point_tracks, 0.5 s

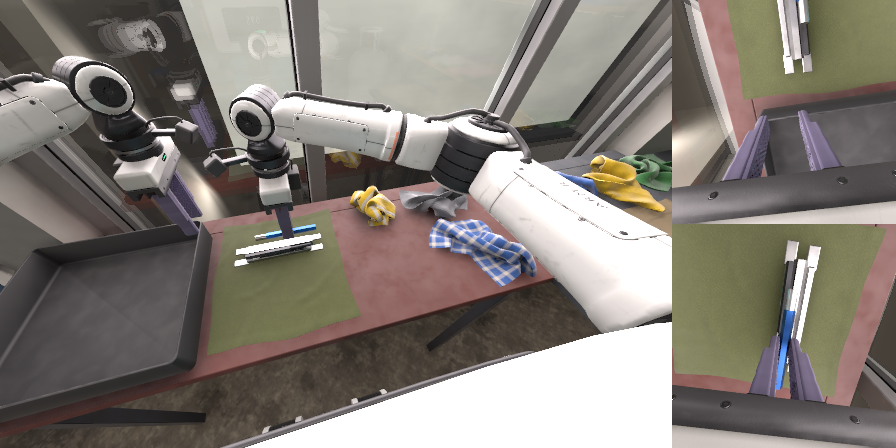R -112 14 515, 0 67 74, -25 -72 65, 13. L -311 -7 486, 1 66 75, 25 73 -64, 41. Base. Head -14 49. Camera 1277, 0 -66 -75
0: (276.1, 188.0, 0.426)
1: (287.3, 234.4, 0.504)
2: (285.7, 223.6, 0.526)
10: (158.6, 174.0, 0.396)
11: (189.2, 230.1, 0.466)
12: (193.8, 210.0, 0.505)
base: (0.000, 0.000, 0.000)
head: (-0.248, 0.851)

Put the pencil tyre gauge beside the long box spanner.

0: (264.9, 194.0, 0.453)
1: (277.0, 234.6, 0.536)
2: (276.3, 228.4, 0.549)
10: (158.6, 173.9, 0.396)
11: (189.2, 230.1, 0.466)
12: (193.9, 210.0, 0.505)
